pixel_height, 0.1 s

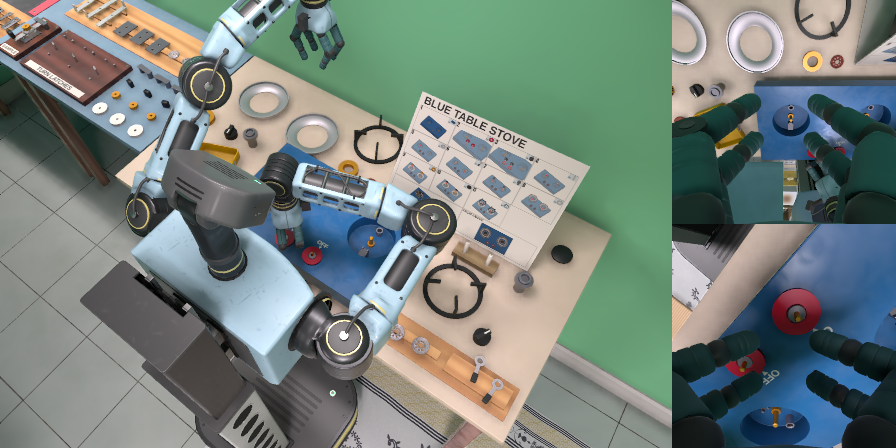R -137 1011 606, -1 100 0, -15 0 99, 32, tips 19 -24 109, 19 25 109, -19 25 110, -19 -24 110. L -63 765 923, 0 100 0, 80 0 -60, 36, tips 19 26 131, 19 -26 131, -19 -26 131, -19 26 131. Base. Camera 1120, -3 85 53, 100 3 0

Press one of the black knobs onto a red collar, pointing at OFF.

R296232122499500500501t500500500i500500500m500500500r500500500 L318053355500500500501t500500500i500499500m500499500r500500500 B500500500
